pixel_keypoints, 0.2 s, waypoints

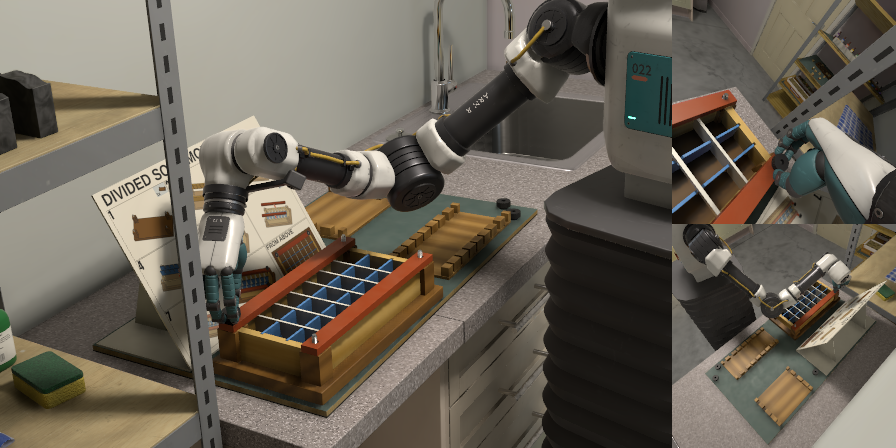R -151 123 1538, 6 92 39, -22 40 -89, 17, tips 13 30 124, 25 61 125, 6 62 125, -10 40 59, -21 40 54. Base. Camera 815, -6 -92 -39

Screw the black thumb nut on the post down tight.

R386515501399624496391634506t505520494i497490496m500488495r500501497l500500499
